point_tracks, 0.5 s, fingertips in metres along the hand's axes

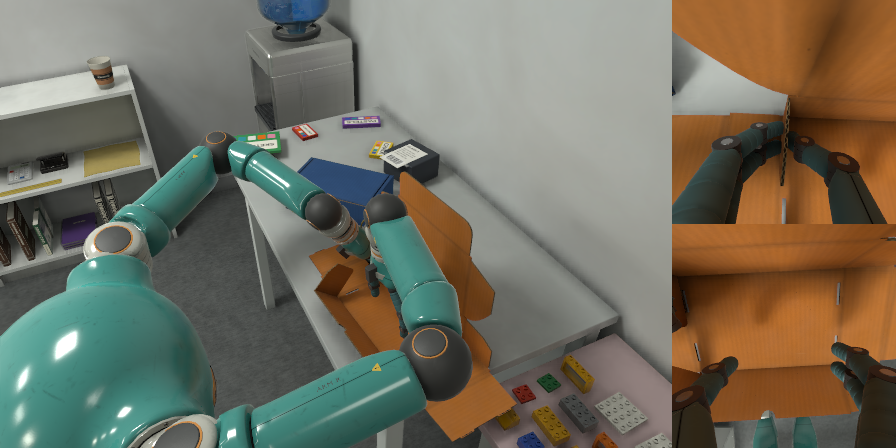R 109 166 1041, 11 78 62, 48 51 -72, 103, tips 0 -60 146, 12 59 147, -12 60 147. L 104 91 1194, 55 49 68, 46 50 -73, 0, tips 0 8 145, 12 -7 146, -12 -8 146. Base. Camera 855, -4 -79 -62
0: (387.5, 263.0, 0.966)
1: (373.7, 289.1, 1.085)
2: (408.2, 327.9, 0.997)
3 thumb: (0.000, -0.060, 0.146)
4 index: (0.012, 0.059, 0.147)
5 middle: (-0.012, 0.060, 0.147)
10: (353.1, 238.5, 1.113)
11: (383.2, 266.0, 1.187)
12: (378.6, 261.0, 1.201)
13 thumb: (0.000, 0.008, 0.145)
14 index: (0.012, -0.007, 0.146)
15 middle: (-0.012, -0.008, 0.146)
base: (0.000, 0.000, 0.000)

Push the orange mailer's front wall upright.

0: (332.7, 278.6, 0.938)
1: (329.7, 298.0, 1.061)
2: (350.3, 344.5, 0.974)
3 thumb: (0.000, -0.059, 0.145)
4 index: (0.012, 0.058, 0.147)
5 middle: (-0.012, 0.058, 0.147)
10: (352.2, 242.3, 1.118)
11: (383.4, 268.4, 1.192)
12: (378.8, 263.4, 1.207)
13 thumb: (0.000, -0.005, 0.139)
14 index: (0.012, 0.003, 0.142)
15 middle: (-0.012, 0.003, 0.141)
